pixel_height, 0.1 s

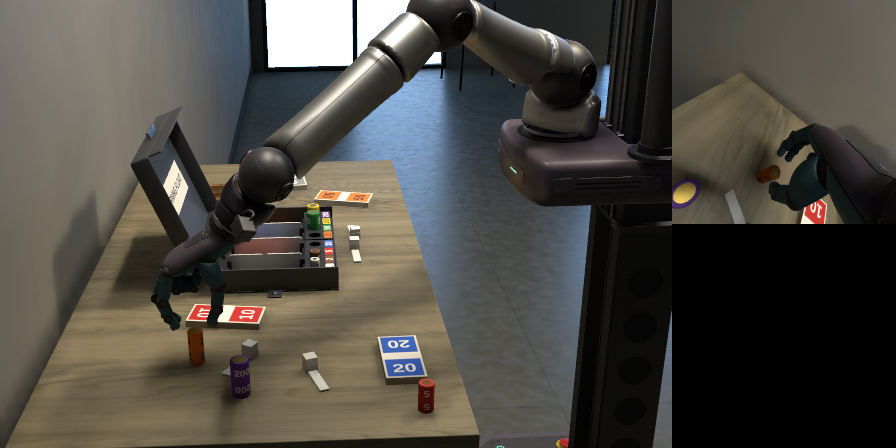R -214 597 1141, 0 100 0, -100 0 -4, 37, tips 15 21 124, 24 72 125, 6 73 125, -10 40 66, -21 39 59. Base. Camera 671, -1 37 93, 100 1 0

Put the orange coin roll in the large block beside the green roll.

R195330053500500500477t500512500i500488500m500488500r499500499l501500500 B500500500
